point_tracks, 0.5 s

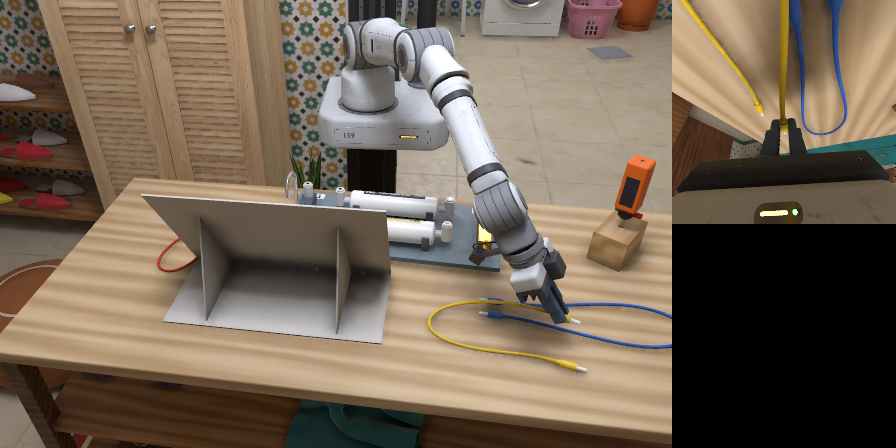R 383 152 1004, 54 79 29, 44 -55 71, 11. Base. Camera 1597, -3 -81 -58
0: (527.5, 257.1, 0.969)
1: (556.7, 317.5, 0.993)
2: (559.8, 305.5, 1.015)
base: (0.000, 0.000, 0.000)

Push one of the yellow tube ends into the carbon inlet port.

0: (508.6, 185.2, 0.954)
1: (525.7, 248.4, 0.996)
2: (528.3, 241.7, 1.010)
